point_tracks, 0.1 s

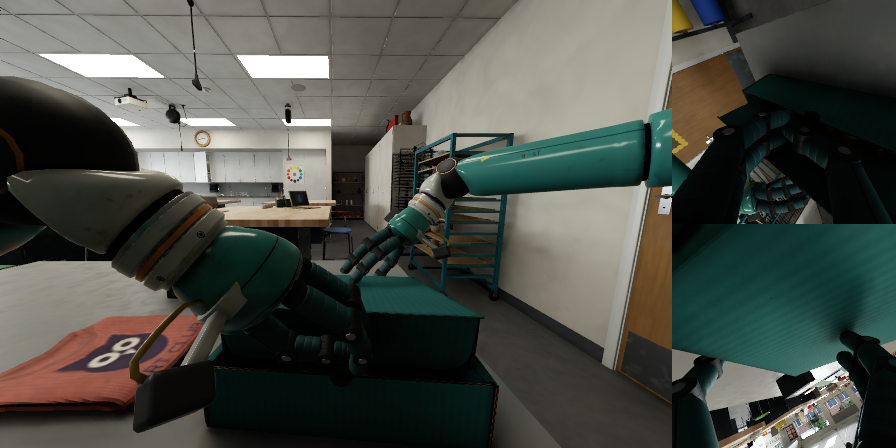R 56 95 416, -65 75 7, -44 -31 -84, 110, tips 0 -64 146, 12 63 146, -12 63 147. L 12 111 199, 70 62 35, -71 58 39, 0, tips 0 6 145, 12 -3 146, -12 -3 146. Base. Head -3 8. Camera 240, 0 -99 -14
0: (408.7, 225.5, 0.408)
1: (375.2, 277.7, 0.471)
2: (351.9, 269.5, 0.362)
3: (0.000, -0.064, 0.146)
4: (0.012, 0.063, 0.146)
5: (-0.012, 0.063, 0.147)
10: (232.9, 274.8, 0.157)
11: (340.7, 352.1, 0.203)
12: (357.2, 343.9, 0.195)
13: (0.000, 0.006, 0.145)
14: (0.012, -0.003, 0.146)
15: (-0.012, -0.003, 0.146)
base: (0.000, 0.000, 0.000)
head: (-0.052, 0.140)

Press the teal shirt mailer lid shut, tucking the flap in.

0: (408.7, 226.8, 0.405)
1: (373.8, 278.0, 0.464)
2: (353.0, 272.1, 0.366)
3: (0.000, -0.057, 0.147)
4: (0.012, 0.059, 0.147)
10: (234.7, 281.7, 0.158)
11: (341.6, 357.1, 0.204)
12: (358.4, 349.0, 0.196)
13: (0.000, 0.004, 0.144)
14: (0.012, -0.001, 0.145)
15: (-0.012, -0.001, 0.145)
